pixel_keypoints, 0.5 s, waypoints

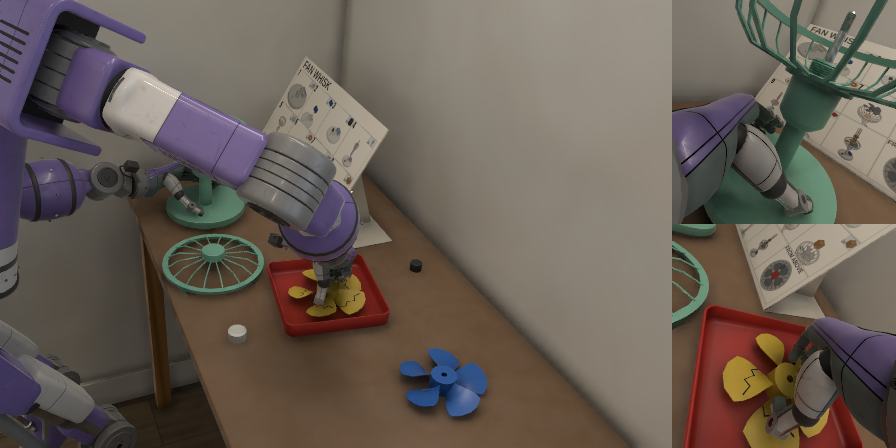R -17 123 1308, -7 84 53, 28 -50 82, 32, tips 16 14 108, 16 79 109, 6 44 73, -10 40 65. L -278 -62 1527, 83 52 22, -22 66 -72, 96, tips 18 7 123, 21 -106 124, 4 -106 125, -13 -107 121. Base. Camera 822, 7 -84 -53

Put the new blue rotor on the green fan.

R510497463499595463511569467t500499500i500500500m500500500r500500501 L322415501362485501380434501t492500499m500500500r498502501 B500500500
